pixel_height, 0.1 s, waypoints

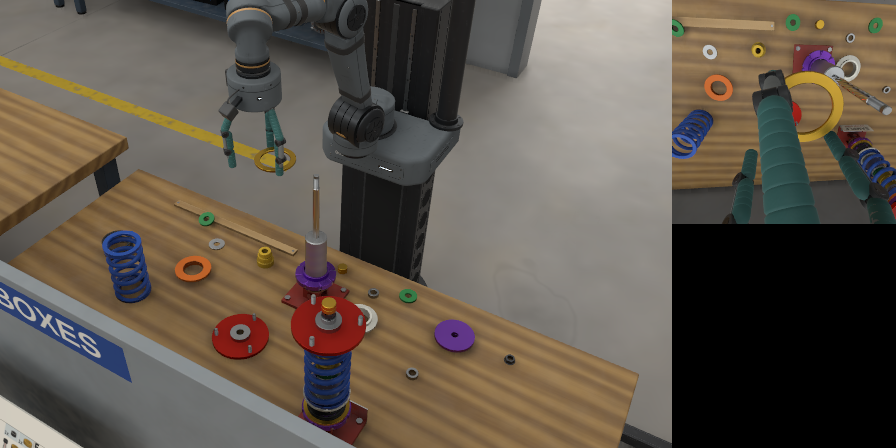R -135 800 1137, 2 100 0, 97 -2 25, 100. Base. Camera 1159, 2 65 76, 100 -2 0

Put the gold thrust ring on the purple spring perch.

R289160383501501499497 B500501500
